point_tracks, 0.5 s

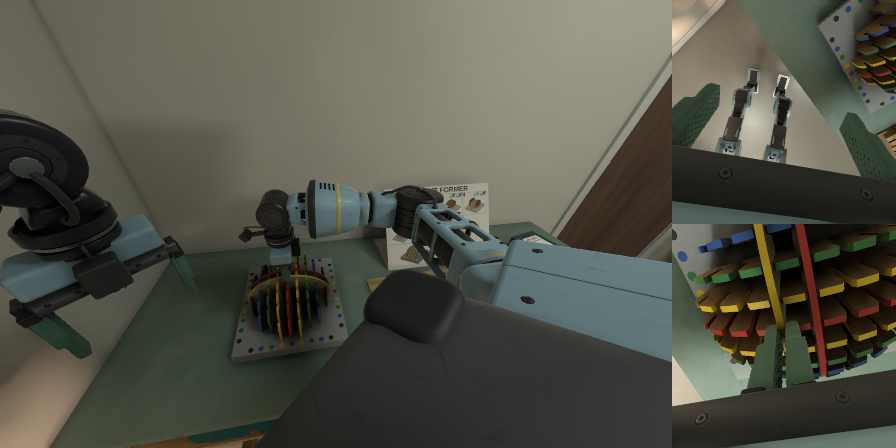R -134 140 612, 0 82 57, -16 -56 81, 5. L -260 117 300, 0 82 57, 66 -43 62, 110. Base. Head -49 34. Camera 624, 0 -83 -56
0: (279.5, 239.8, 0.544)
1: (285.7, 277.6, 0.601)
2: (285.9, 270.7, 0.622)
10: (83.5, 240.6, 0.232)
11: (191.7, 282.0, 0.340)
12: (73.2, 348.1, 0.259)
base: (0.000, 0.000, 0.000)
head: (-0.851, 0.600)

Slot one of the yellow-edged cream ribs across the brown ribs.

0: (279.3, 239.3, 0.543)
1: (285.6, 279.4, 0.594)
2: (285.9, 268.3, 0.627)
10: (83.9, 240.6, 0.232)
11: (191.9, 281.9, 0.340)
12: (73.5, 348.0, 0.260)
